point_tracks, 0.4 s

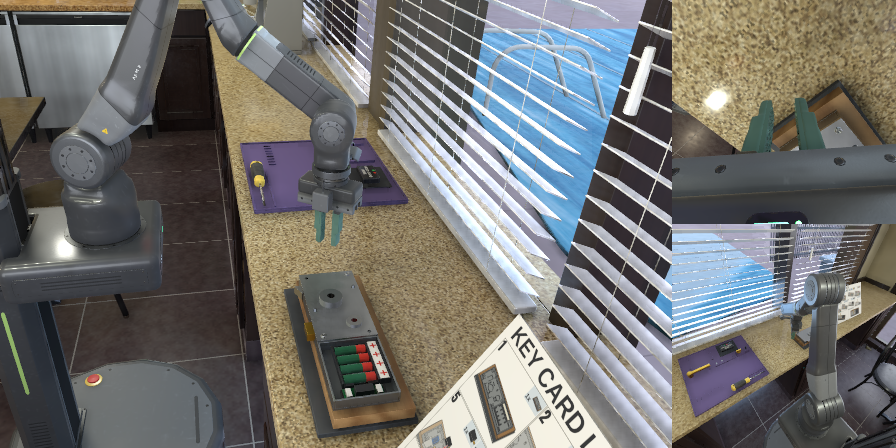R -16 24 1104, -5 86 51, 92 24 -32, 20. Base. Camera 1544, 5 -86 -51
0: (329.8, 179.5, 1.043)
1: (317.3, 233.0, 1.110)
2: (336.5, 238.3, 1.097)
base: (0.000, 0.000, 0.000)

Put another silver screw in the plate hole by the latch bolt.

0: (330.6, 159.6, 1.117)
1: (318.2, 212.3, 1.179)
2: (337.8, 214.1, 1.177)
